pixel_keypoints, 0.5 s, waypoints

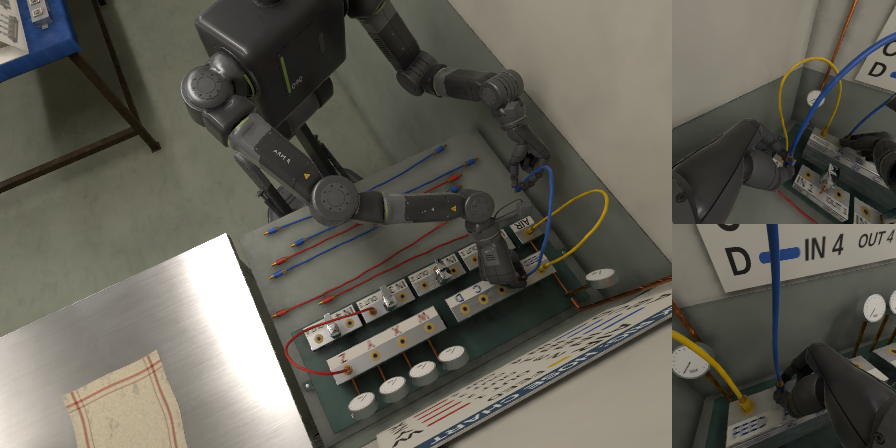R 429 125 935, 73 37 58, -16 91 -38, 1, tips 14 35 124, 16 57 126, 7 45 63, -10 42 56, -22 42 51. L 436 -95 959, -15 89 43, -96 -24 16, 1, tips 15 -37 125, 15 -60 126, 7 -45 63, -10 -43 56, -22 -42 51. Base. Camera 1076, -7 -37 -93

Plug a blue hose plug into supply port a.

R654555526680577522680584525t508538479i508463477m500499500r500501499l501499500 L700364500678437499684439500t503482493i503518493m500501501r500500500l501500500
